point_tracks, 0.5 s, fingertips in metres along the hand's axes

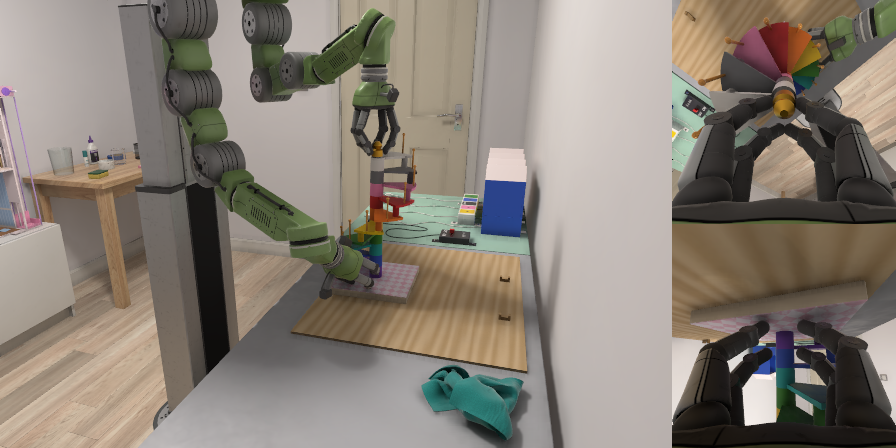R 61 123 1148, 45 37 81, -83 -17 54, 30, tips 18 -23 146, 18 23 146, -18 23 147, -18 -23 147. L 88 -179 1125, 2 95 32, -91 15 -40, 23, tips 18 19 147, 18 -20 147, -18 -6 147, -18 8 147. Base. Camera 1310, -1 -95 -31
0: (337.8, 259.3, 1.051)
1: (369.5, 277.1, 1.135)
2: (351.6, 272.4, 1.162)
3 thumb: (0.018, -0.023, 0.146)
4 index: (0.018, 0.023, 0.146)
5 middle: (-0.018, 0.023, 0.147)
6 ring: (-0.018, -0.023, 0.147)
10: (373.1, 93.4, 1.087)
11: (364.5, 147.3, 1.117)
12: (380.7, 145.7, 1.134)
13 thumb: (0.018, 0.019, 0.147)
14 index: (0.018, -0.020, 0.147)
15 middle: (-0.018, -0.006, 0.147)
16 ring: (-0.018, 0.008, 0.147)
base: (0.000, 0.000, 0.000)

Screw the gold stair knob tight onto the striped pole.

0: (337.7, 261.4, 1.053)
1: (368.6, 279.0, 1.138)
2: (351.9, 274.6, 1.163)
3 thumb: (0.019, -0.023, 0.147)
4 index: (0.018, 0.018, 0.146)
10: (376.9, 93.5, 1.088)
11: (370.8, 146.7, 1.126)
12: (381.7, 146.5, 1.126)
13 thumb: (0.018, 0.008, 0.143)
14 index: (0.018, -0.006, 0.143)
15 middle: (-0.018, 0.006, 0.141)
16 ring: (-0.018, -0.004, 0.141)
